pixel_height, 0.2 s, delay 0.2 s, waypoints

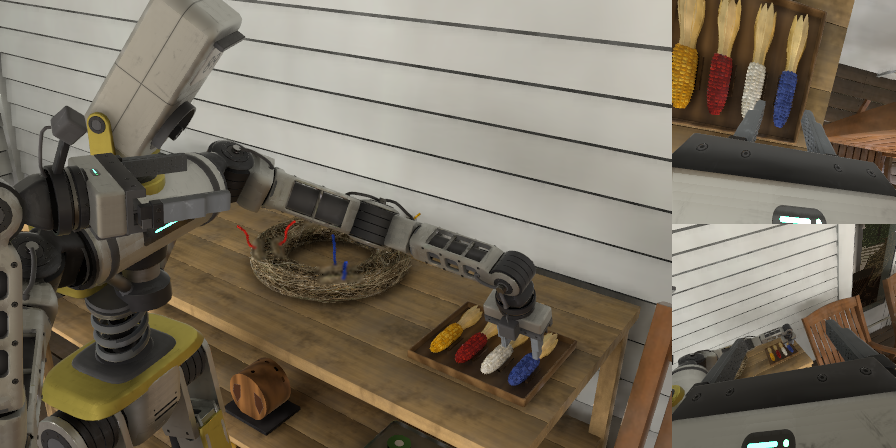R -153 282 728, 84 7 53, 53 4 -85, 110. L 348 777 1137, 24 92 31, 78 1 -62, 52. Base. Camera 864, 0 42 91, 100 0 0

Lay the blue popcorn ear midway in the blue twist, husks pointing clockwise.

R195180581 L520346084500500500497 B500500500
